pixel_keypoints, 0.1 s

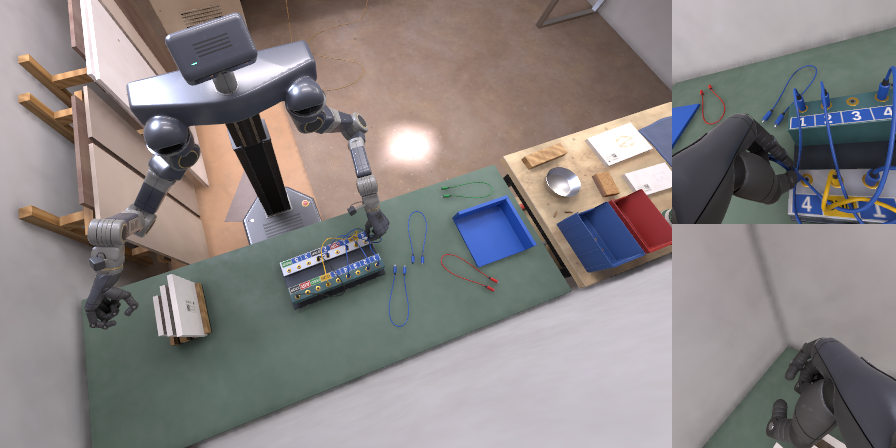R -556 253 801, 45 80 39, -79 56 -23, 15, tips 17 26 106, 17 68 107, 6 44 74, -10 40 66, -22 40 59. L 139 51 1236, -21 51 83, -71 -66 23, 0, tips 15 -36 124, 17 -54 126, 6 -44 65, -10 -42 58, -22 -41 52. Base. Camera 2131, 1 -35 -94

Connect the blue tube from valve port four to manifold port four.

R254593500296635501280650499t500500500i500500500m500500500r500500500l500500500 L543493495530513496536521494t501494498i501508497m500500500r500500500l500500500 B500500500
